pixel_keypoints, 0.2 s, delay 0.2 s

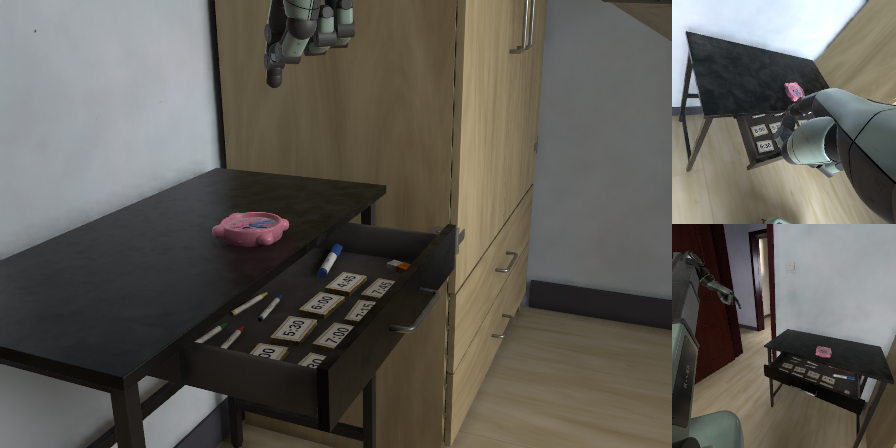R -19 -111 575, 2 94 33, -35 -30 89, 0, tips 33 78 95, 29 110 121, 6 40 64, -10 38 59. Camera 521, -2 -94 -33

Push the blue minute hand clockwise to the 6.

R462139675473336657466333653t500500500i500501500m500500500r500500500
